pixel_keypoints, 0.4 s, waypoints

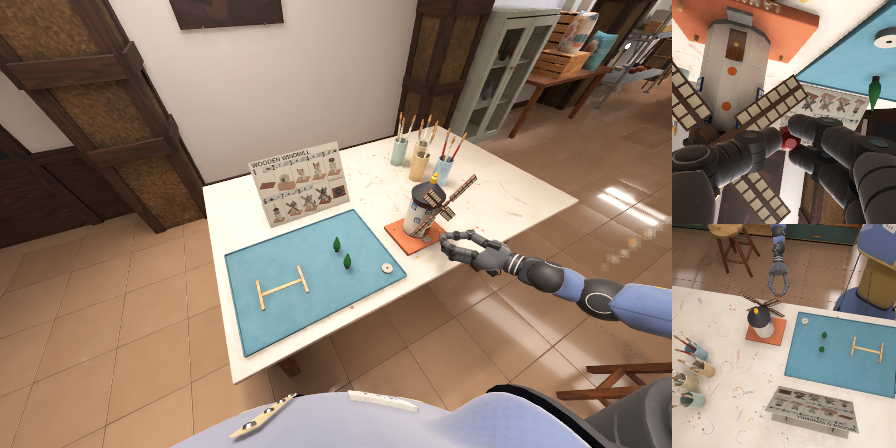R 380 49 760, -58 -32 75, -77 53 -37, 5, tips 0 -13 175, 15 13 176, -15 16 178. Base. Head -3 47. Camera 778, -1 -68 -73

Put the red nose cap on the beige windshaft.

R653535531621501509619503515t500512495i500494498m500488495 B500501500 E501500
